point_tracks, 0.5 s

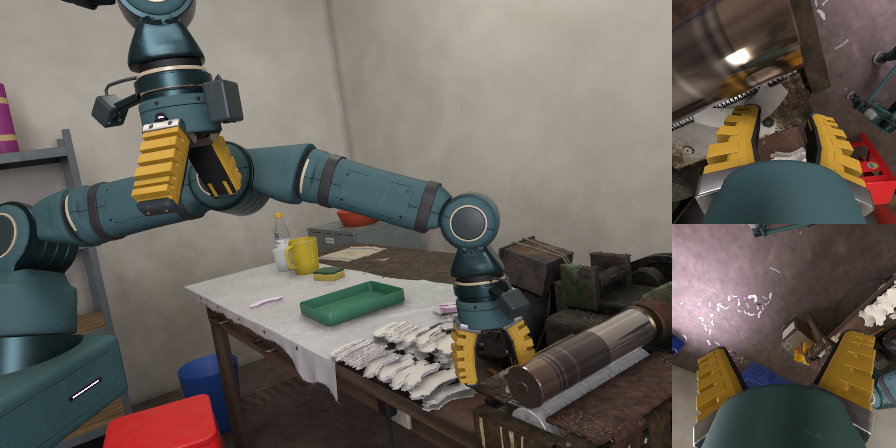R -131 -19 491, 16 98 13, 23 -16 96, 87. L 204 188 662, 18 98 5, -98 17 3, 47. Camera 1132, -16 -98 -13
0: (171.7, 74.4, 0.476)
1: (166.2, 210.6, 0.440)
2: (221.6, 196.3, 0.542)
10: (479.2, 277.9, 0.656)
11: (468.3, 373.8, 0.663)
12: (520.5, 365.2, 0.661)

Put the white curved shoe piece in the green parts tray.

0: (172.5, 74.5, 0.476)
1: (167.0, 210.8, 0.440)
2: (222.2, 196.5, 0.542)
10: (467.0, 287.9, 0.652)
11: (452.6, 377.2, 0.679)
12: (503.2, 378.0, 0.656)
